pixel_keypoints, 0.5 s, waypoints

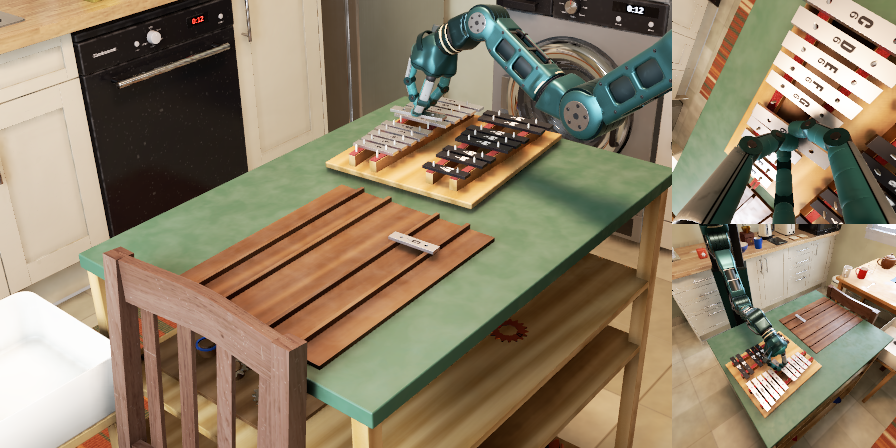R 161 -238 1875, -25 72 65, 78 55 -30, 11, tips 0 10 143, 13 7 152, -15 9 152. Base. Camera 802, -5 -87 -48

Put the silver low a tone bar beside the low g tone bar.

R593251511572319511579327513t500499500i476486483m524486484 B500500500
